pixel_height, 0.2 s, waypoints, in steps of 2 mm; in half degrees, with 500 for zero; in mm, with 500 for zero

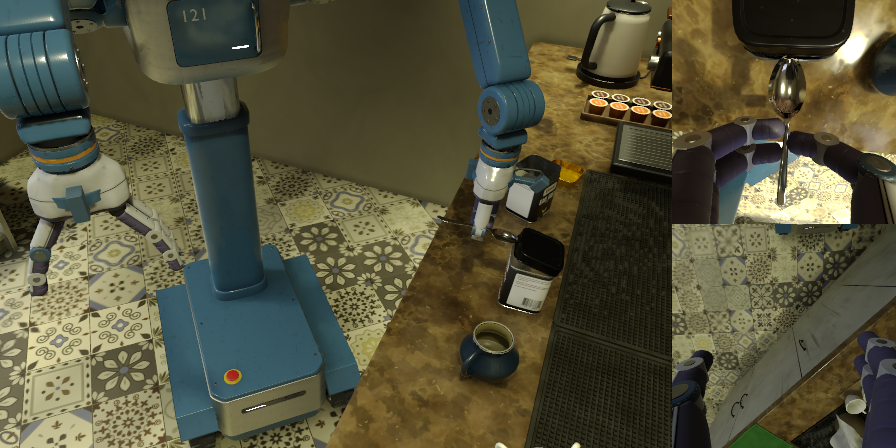R -262 443 466, 0 100 0, 94 0 34, 126, tips 0 -75 146, 12 74 147, -12 74 147. L 243 617 739, -3 100 1, -35 0 -94, 1, tips 0 11 129, 12 -7 131, -12 -8 131. Camera 1547, 0 63 78, 100 0 0

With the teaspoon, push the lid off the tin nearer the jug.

R107267552 L475229465500500500499t500496498i500503498m500503498
